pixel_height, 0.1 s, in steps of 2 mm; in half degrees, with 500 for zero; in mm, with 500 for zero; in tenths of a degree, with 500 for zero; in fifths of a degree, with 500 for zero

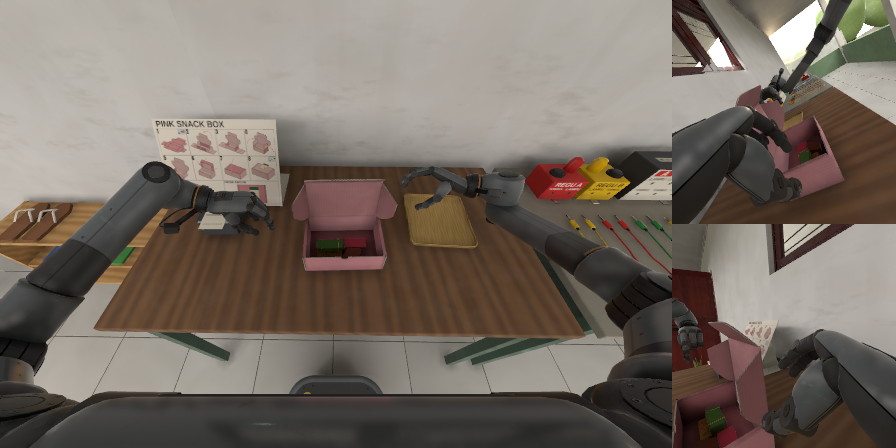R 217 455 469, -78 60 -17, -49 -43 76, 59, tips 17 9 124, 27 84 125, 6 85 125, -16 85 121. L -194 476 368, 46 89 -5, -88 44 -17, 21, tips 17 -20 124, 26 -72 125, 6 -44 75, -13 -40 67. Base. Head 0 52. Camera 1426, 0 78 62, 100 0 0

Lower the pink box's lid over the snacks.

R412193485500500500501t499500500i500500500m500500500r500500500 L263219478487489492501t500500500i500500500m500500500r500500499 B500500500
